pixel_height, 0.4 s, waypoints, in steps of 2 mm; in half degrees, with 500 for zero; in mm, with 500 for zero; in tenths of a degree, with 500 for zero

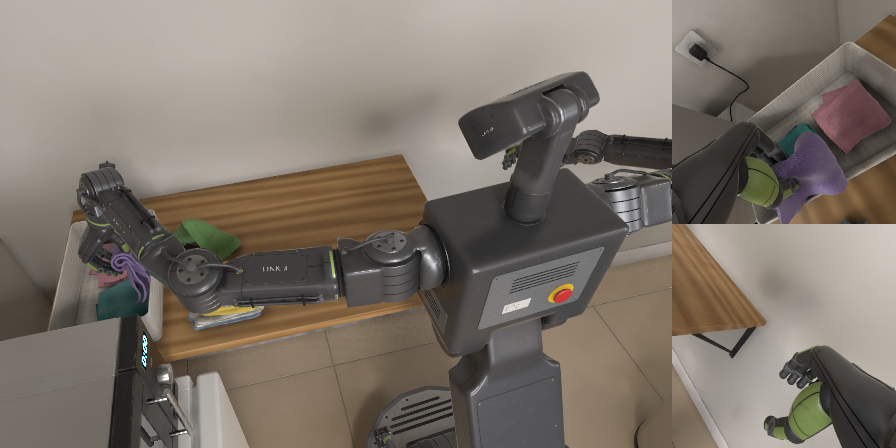R 467 862 1046, -16 97 20, -61 -26 75, 53, tips 15 13 125, 21 80 125, 4 80 125, -12 81 121, -27 83 110. L -506 804 708, 29 95 7, 92 -30 23, 8, tips 16 -30 125, 20 -53 126, 4 -51 127, -13 -48 122, -28 -49 109. Base. Camera 1863, -2 71 71, 100 3 0

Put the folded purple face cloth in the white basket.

R516172500500500500499t500500500i500500500m500500500l500500500 L125263522501500496492t501474491i499515494m501510495r500501500l500499500 B500500500
